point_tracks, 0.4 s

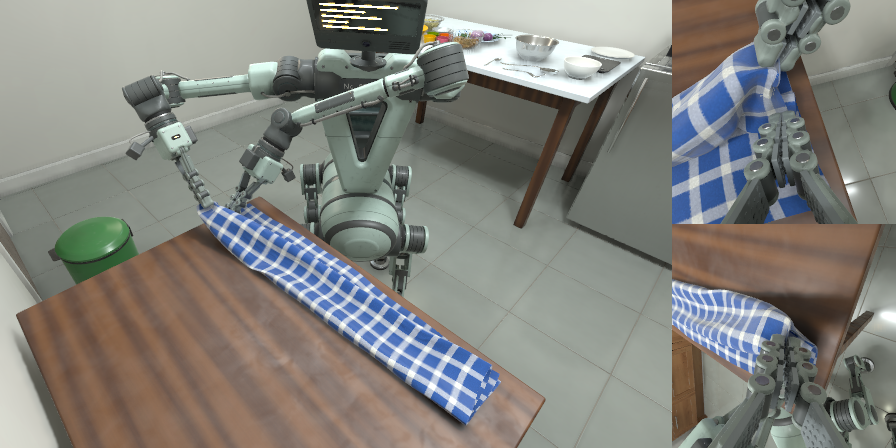R -287 -53 845, 42 88 24, -55 4 83, 1. L -244 -24 899, -55 82 15, -64 -54 54, 0. Camera 1339, 2 -77 -63
0: (174.7, 147.7, 0.817)
1: (204.6, 198.1, 0.836)
2: (202.0, 199.0, 0.854)
10: (256.7, 169.0, 0.880)
11: (227.4, 210.3, 0.904)
12: (231.7, 214.8, 0.893)

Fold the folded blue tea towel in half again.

0: (172.7, 145.9, 0.811)
1: (202.7, 196.8, 0.830)
2: (200.3, 197.7, 0.847)
10: (256.7, 169.6, 0.881)
11: (227.6, 210.8, 0.905)
12: (231.9, 215.4, 0.894)
